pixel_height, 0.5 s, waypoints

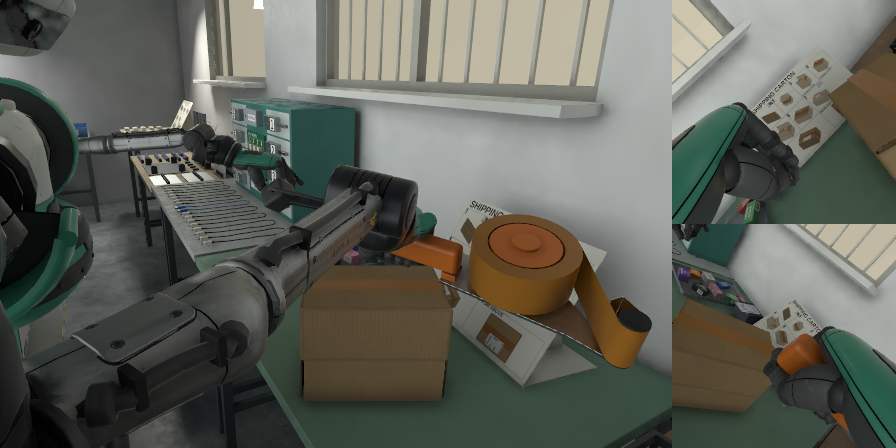R 66 239 536, 8 92 38, 33 -38 86, 0, tips 40 70 99, 20 36 77, 6 34 77, -7 30 76, -18 28 75. L -112 262 957, 43 90 2, -90 43 2, 0, tips 15 -37 125, 21 -50 126, 4 -51 126, -12 -51 122, -28 -90 109. Base. Camera 574, 0 31 95, 100 -1 0

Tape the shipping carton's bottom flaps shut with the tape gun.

R394281328490500496500t497518483i500499493m500500494r500501495l502499494 L280197315496493501500t501486495i499506497m500503498r500500500l500500500 B500500500
